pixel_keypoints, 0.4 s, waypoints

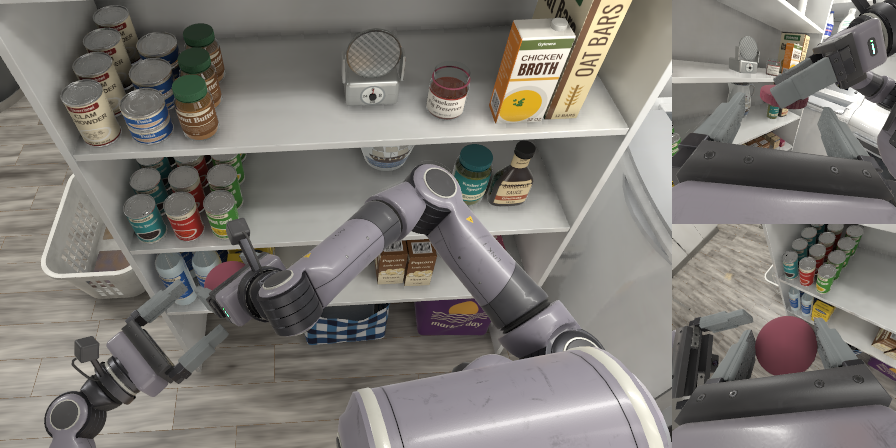R -164 82 773, -53 -5 85, 71 -57 42, 74. L -205 129 761, 71 -64 30, 70 57 -44, 94. Camera 1895, -1 -60 -80

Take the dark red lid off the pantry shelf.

R423598500368605503412555497 L329672521416625521371555519
